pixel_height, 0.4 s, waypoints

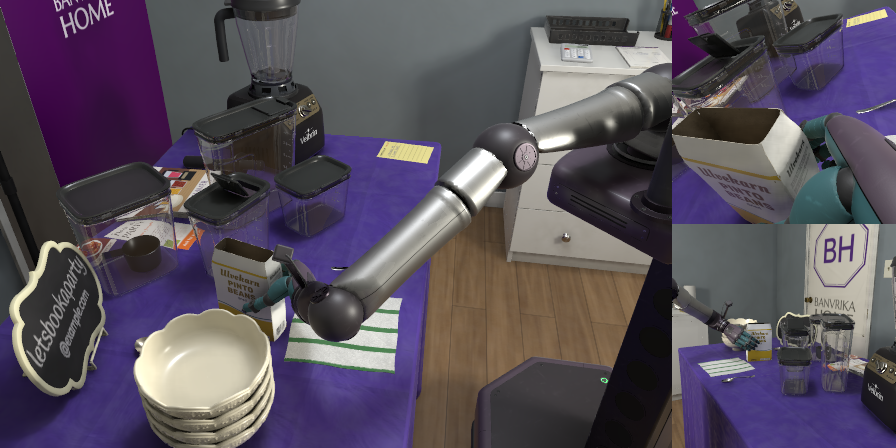R -142 654 761, -78 56 28, 34 0 94, 68, tips 15 5 125, 21 88 125, 4 88 125, -12 90 122, -28 90 109. Camera 745, -1 56 83, 100 2 0

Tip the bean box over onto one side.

R260290091500500500487t500506500i500492500m500492500r500493500l500491500
